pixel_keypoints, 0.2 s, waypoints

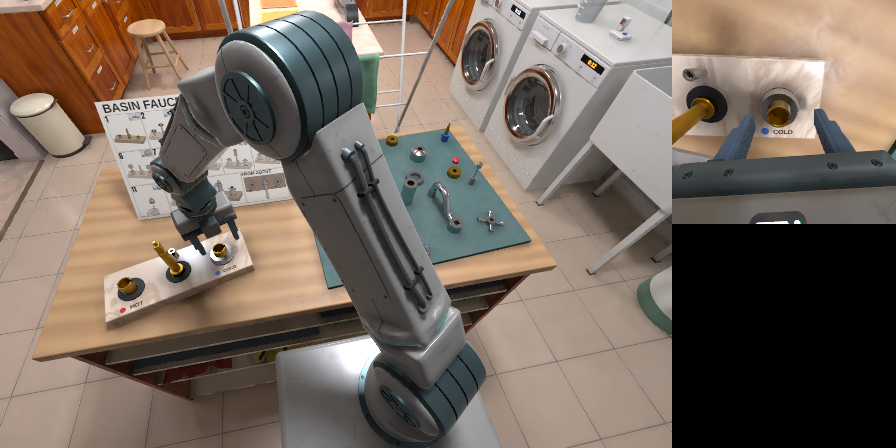R -267 40 711, -1 59 81, 84 -43 32, 67. Base. Camera 683, 0 -59 -80

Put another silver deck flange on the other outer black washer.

R379447502376512503413490500 B500500500
